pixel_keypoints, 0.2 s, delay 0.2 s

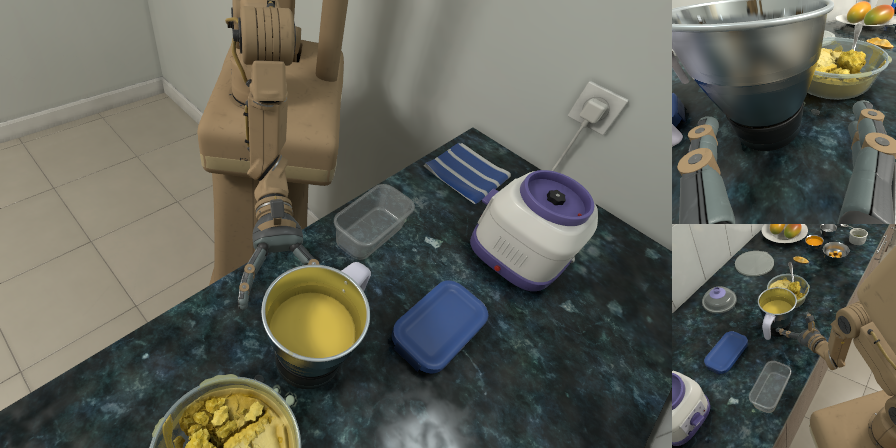R -74 102 621, 19 88 -43, -97 9 -24, 106, tips 0 -63 122, 10 62 123, -10 62 123. Camera 614, 13 -65 -75

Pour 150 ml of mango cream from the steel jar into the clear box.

R455551510507651502424669502t500500500i500500500m500500500
